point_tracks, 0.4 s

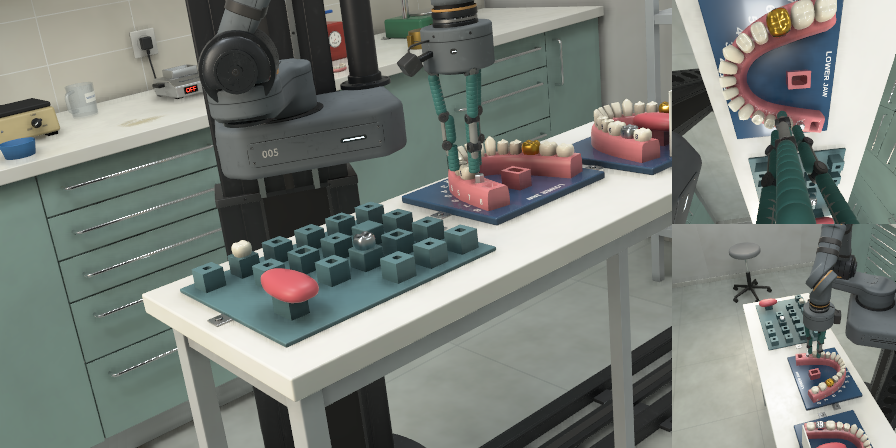R 194 -93 1277, 14 94 32, 96 -5 -27, 25. Base. Camera 390, -14 -94 -32
0: (459.5, 78.6, 1.239)
1: (451.5, 160.6, 1.283)
2: (482.3, 158.5, 1.271)
base: (0.000, 0.000, 0.000)

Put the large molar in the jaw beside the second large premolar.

0: (459.0, 78.8, 1.238)
1: (446.0, 161.0, 1.285)
2: (486.9, 158.2, 1.269)
